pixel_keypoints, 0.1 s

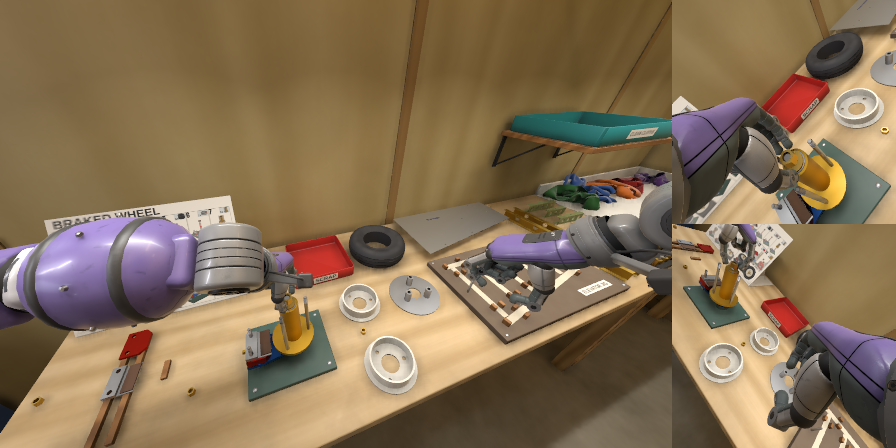R 270 119 379, 0 84 54, -69 -39 60, 20, tips 17 23 106, 17 71 107, 6 43 74, -10 40 66. L -102 146 447, 1 84 55, -1 55 -84, 28, tips 15 -25 124, 24 -68 125, 6 -69 125, -10 -40 65. Base. Head 1 33. Camera 1373, 0 -84 -54

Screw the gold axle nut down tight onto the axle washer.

R690518500673615496644592504t500500500i500500500m500500500r500500499 L439537502446621505451595495t500497501i500505500m500505500r500500500 B500500500 E501499
